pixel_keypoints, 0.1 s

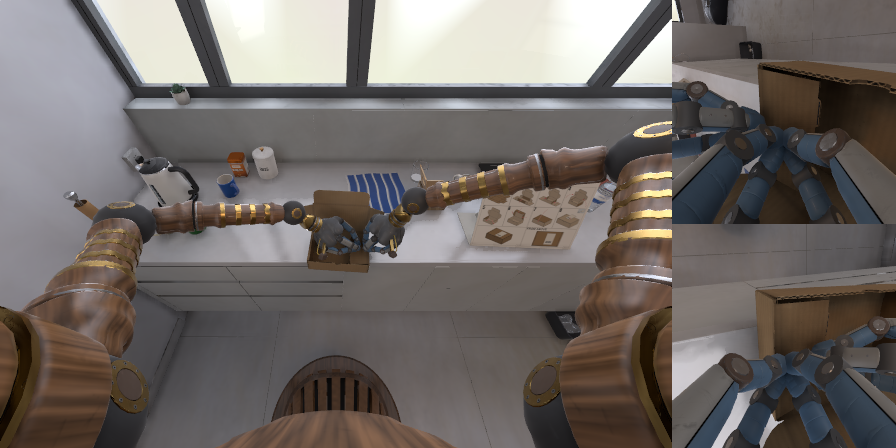R 128 89 869, -38 55 74, -61 -75 25, 0, tips 0 -7 178, 10 1 180, 1 11 180, -9 2 178. L 73 87 881, 76 44 47, -50 87 0, 2, tips 0 10 180, 11 -1 181, 0 -11 181, -12 -1 180. Base. Head 0 52. Camera 827, 0 -62 -79

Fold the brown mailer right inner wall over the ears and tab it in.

R551511514533537508531531507t500526481i459499468m500460469r537498471 L495518525517538524518535524t500481489i472501482m500527482r525501483 B500500500
